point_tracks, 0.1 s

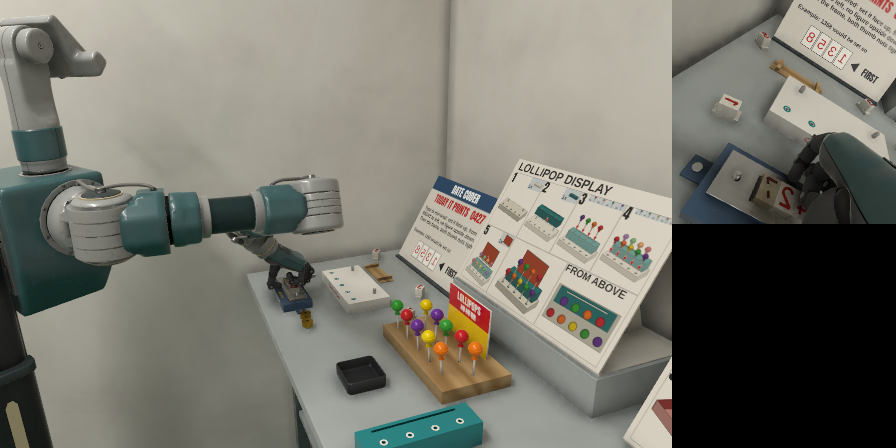R -115 162 1310, -1 90 43, 96 -12 27, 28, tips 16 18 107, 16 76 108, 6 44 74, -10 40 66, -21 39 60. Base. Camera 1377, -4 -95 -31
0: (288.1, 245.0, 1.258)
1: (280.5, 288.4, 1.303)
2: (298.8, 285.5, 1.316)
3: (0.016, 0.018, 0.107)
4: (0.016, 0.076, 0.108)
5: (0.006, 0.044, 0.074)
6: (-0.010, 0.040, 0.066)
7: (-0.021, 0.039, 0.060)
base: (0.000, 0.000, 0.000)

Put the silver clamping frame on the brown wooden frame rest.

0: (288.1, 245.2, 1.258)
1: (281.5, 288.3, 1.304)
2: (297.8, 285.7, 1.316)
3: (0.016, 0.020, 0.106)
4: (0.016, 0.073, 0.107)
5: (0.006, 0.043, 0.074)
